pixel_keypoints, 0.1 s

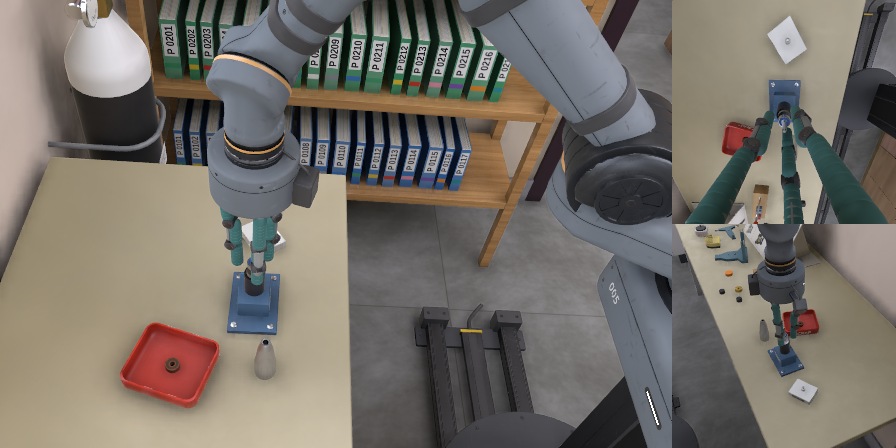R -107 48 845, -10 65 76, 71 -48 51, 31. Camera 781, 10 -65 -76

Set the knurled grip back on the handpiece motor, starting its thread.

R418458498403566498433536498
